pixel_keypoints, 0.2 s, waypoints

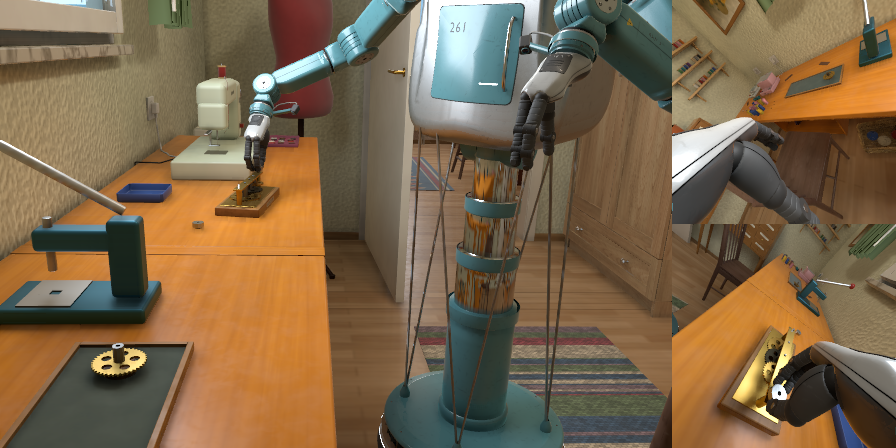R -212 -158 1640, -3 95 30, -28 28 -92, 18, tips 16 30 124, 24 63 126, 5 63 125. L 278 -99 842, -2 96 29, 60 -22 77, 96, tips 15 12 123, 21 -106 124, 4 -106 125. Base. Camera 413, 2 -96 -29

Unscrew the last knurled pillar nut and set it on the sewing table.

R421346499421411495422413503t501513496i499492498m500495498 L707260500 B500500500
